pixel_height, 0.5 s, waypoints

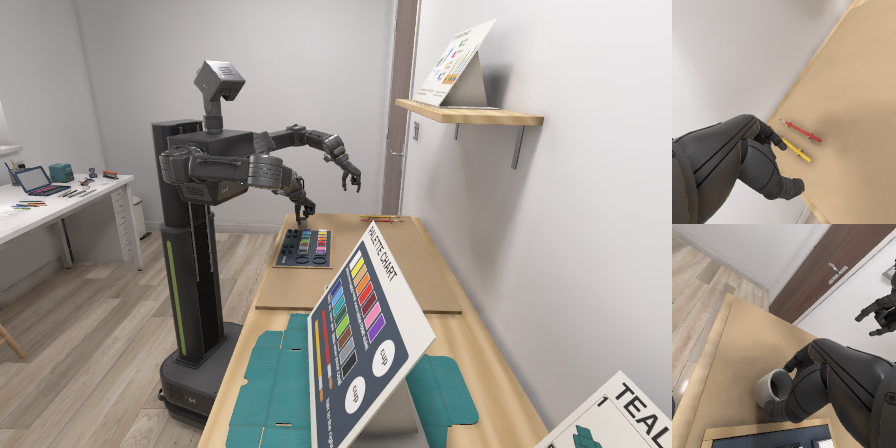R -116 521 1396, 0 100 1, 50 0 86, 23, tips 13 14 104, 13 61 105, 5 37 61, -9 34 55, -18 33 49. L 77 423 1522, 0 100 0, -93 0 37, 27, tips 12 -12 105, 13 -67 106, 6 -36 62, -8 -34 55, -18 -33 50. Base. Camera 563, 1 36 93, 100 -3 0

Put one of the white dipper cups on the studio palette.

R302216082500500500484t500513498i501487497m500500494r500500497l501500497 L351188140500500500501t500500500i500500500m500499499r500500499l500500500 B500500500
